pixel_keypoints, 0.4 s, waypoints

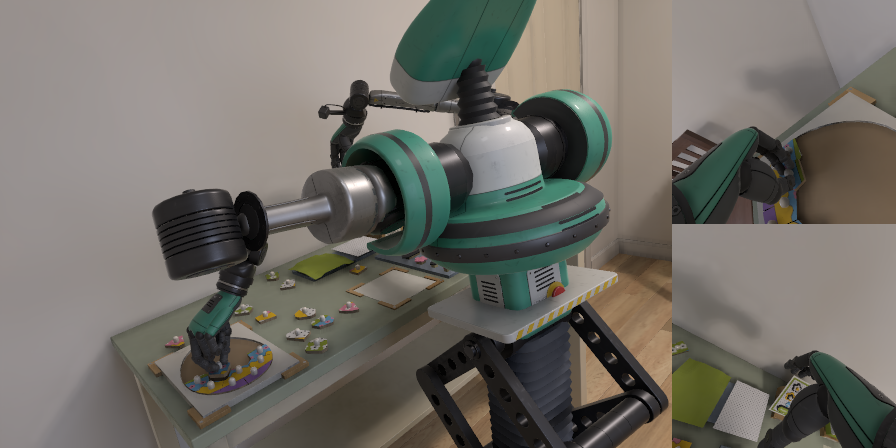R 28 -161 1344, 17 94 28, -50 -17 85, 96, tips 15 -12 123, 21 106 124, 4 106 125, -13 107 122, -28 104 102. L -226 260 893, 17 95 27, 77 -30 57, 5, tips 15 -36 124, 24 -56 125, 6 -56 126, -10 -41 61, -22 -40 55. Base. Camera 1354, -17 -94 -28

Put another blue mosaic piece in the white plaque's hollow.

R502352500 L367624502387705500377712504t500496499i500501500m500503499r500500501l500500500 B500500500
